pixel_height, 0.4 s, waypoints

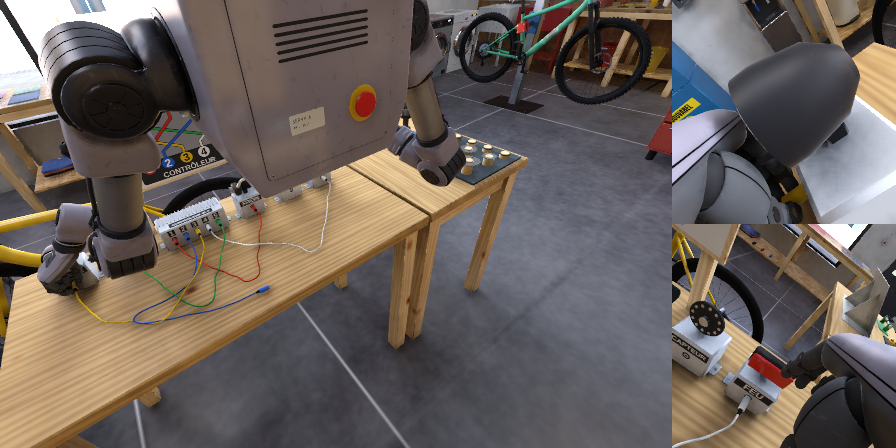R -30 458 989, -2 100 -2, -58 0 82, 96, tips 15 -12 123, 26 106 124, 5 106 125, -16 106 122, -40 102 103. L -778 627 559, -1 100 2, 80 0 60, 6, tips 15 -37 124, 21 -58 126, 5 -57 125, -11 -40 61, -27 -38 56. Base. Camera 672, -5 63 77, 100 7 0

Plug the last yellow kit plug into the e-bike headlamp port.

R336143214t500500500i500500500m500500500r500500500l500500500 L073283047500500500494t504474488i499515494m500512494r500499496l500499497 B500500500
